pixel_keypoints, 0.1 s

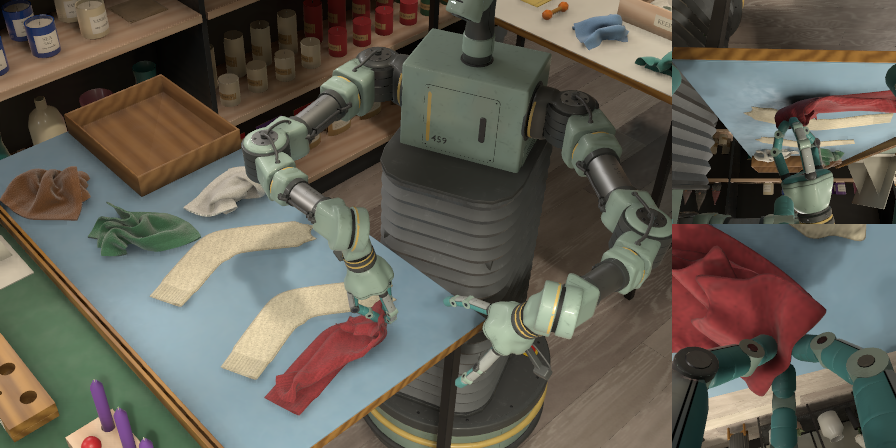R 92 175 1715, 30 71 64, 95 -29 -12, 12, tips 0 -14 147, 12 7 147, -12 7 146. L 247 206 1550, -40 32 86, -36 81 -47, 142, tips 0 82 147, 71 -41 146, -71 -41 147. Base. Camera 1315, -2 -76 -65

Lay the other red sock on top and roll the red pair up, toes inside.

R517574500537633499549626498t500500500i500500500m500500500 L677650500t500500500i500500500m500500500 B500500500
